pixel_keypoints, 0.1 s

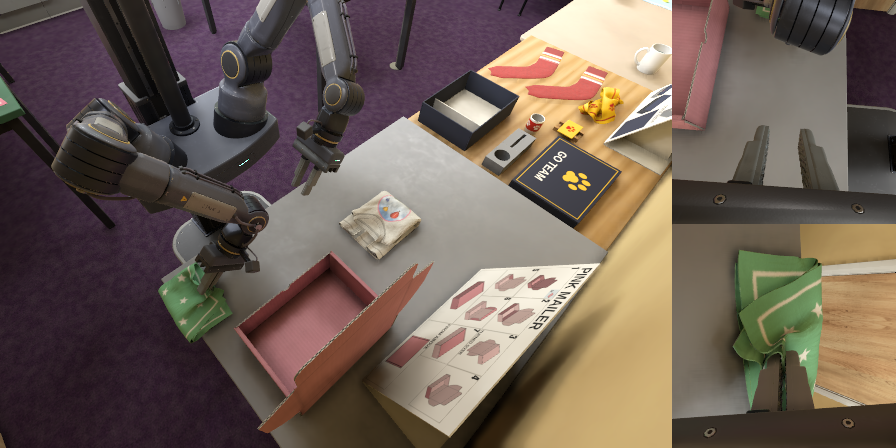R -317 155 857, -55 79 27, -47 -3 -88, 3. L -82 -90 840, -44 78 45, -69 -61 39, 26. Base. Camera 832, 2 -55 -83

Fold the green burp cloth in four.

R392537501373593505364595496 L486374499459433501471449501
